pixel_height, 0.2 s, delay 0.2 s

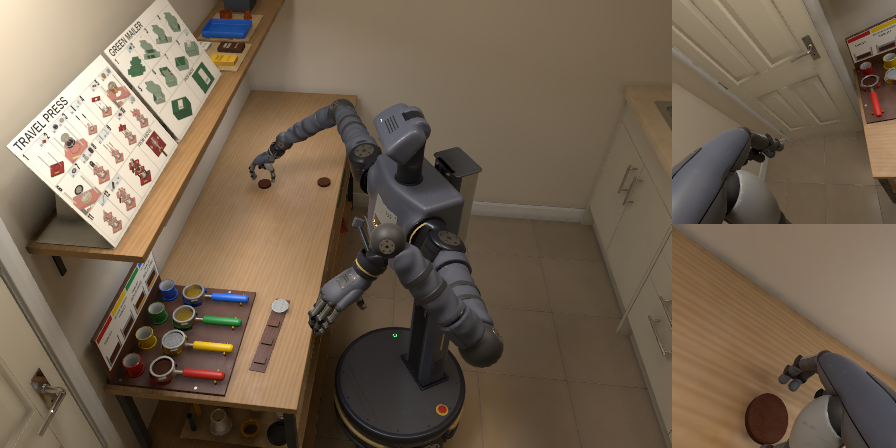R -320 1401 1888, 0 100 0, -96 0 29, 69, tips 15 5 125, 24 89 125, 6 89 125, -10 40 66, -21 39 59. L -3 956 784, 0 100 0, 92 0 40, 96, tips 15 12 123, 21 -106 124, 4 -106 125, -13 -107 122, -28 -104 102. Base. Camera 1440, -1 66 75, 100 1 0

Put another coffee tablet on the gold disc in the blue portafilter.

R263181015500500500501t500500500i500500500m500500500r500500500l500500500 L337313484 B500500500
